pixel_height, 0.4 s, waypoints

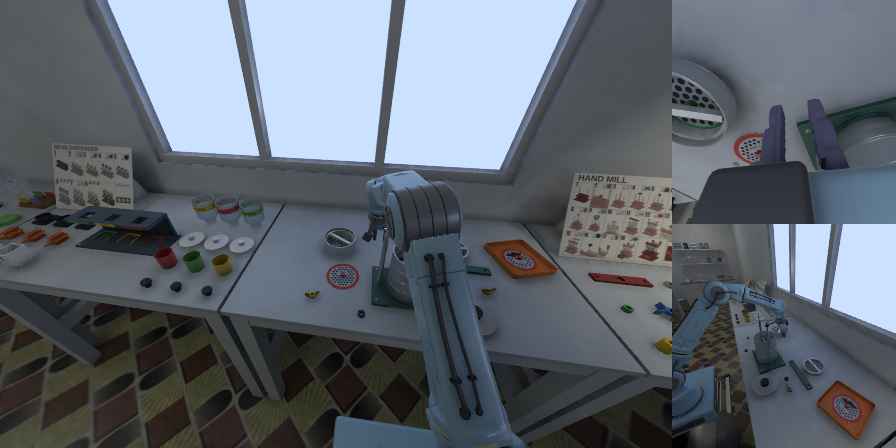R 143 520 619, 4 99 11, 96 -1 -28, 22. Camera 601, 0 60 80, 100 0 0

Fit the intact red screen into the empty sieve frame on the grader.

R341263046489491504500
